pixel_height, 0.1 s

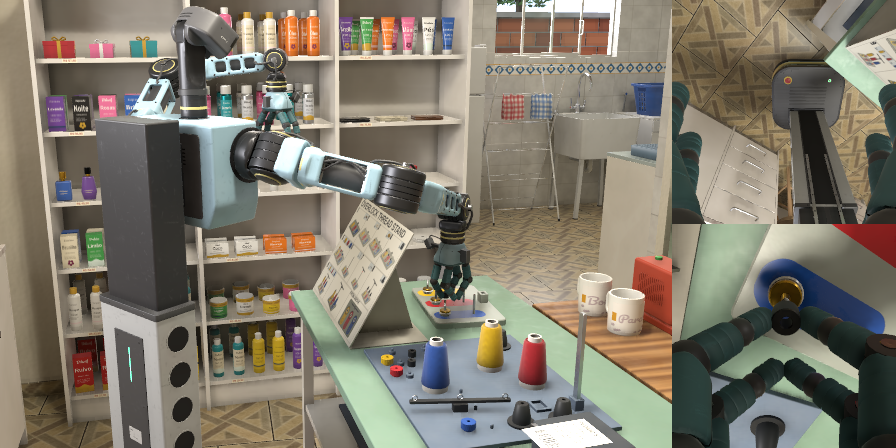R 278 592 1681, 0 100 0, 80 0 60, 13, tips 19 -13 131, 19 16 131, -19 7 128, -19 -7 128. L -169 254 2067, 0 100 0, 77 0 -64, 112, tips 19 66 131, 19 -66 131, -19 -66 131, -19 66 131. Base. Camera 672, 0 24 97, 100 1 0

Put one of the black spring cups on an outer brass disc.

R450295074500500500488t500507497i500488496m500498499r500502499 L277138417
